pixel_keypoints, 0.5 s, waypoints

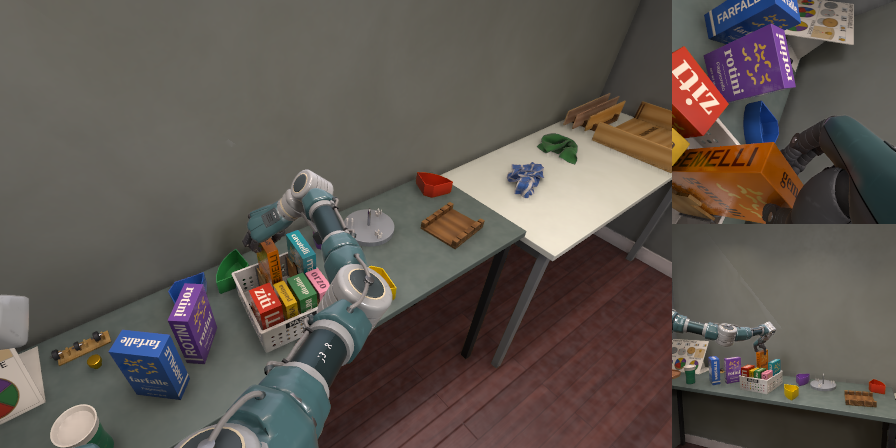R -180 50 1023, -21 41 89, -88 31 -35, 24, tips 14 25 124, 23 63 126, 7 64 125, -10 43 56, -22 42 51. Base. Camera 921, -1 -76 -65

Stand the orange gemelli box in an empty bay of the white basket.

R434522532435546526425551531t502518495i499489496m499492497r500499500l500500500
